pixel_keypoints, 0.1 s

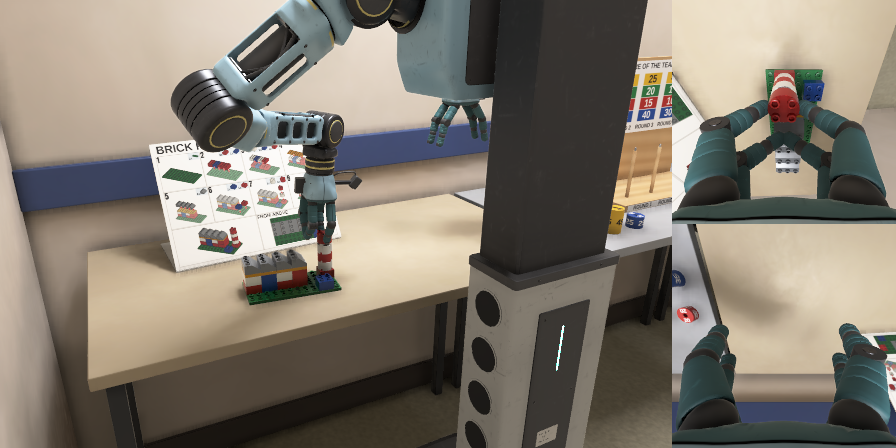R 297 -212 1283, 1 94 35, -91 16 -39, 112, tips 19 -66 131, 19 66 131, -19 66 131, -19 -66 131. L -43 22 1103, -7 94 33, 30 34 -89, 25, tips 19 20 131, 19 -21 131, -19 -5 125, -19 5 125. Base. Camera 510, -2 -94 -35

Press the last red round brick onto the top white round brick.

L482434501481521507477513495t500476490i500537481m500517490r500483490 B500500500
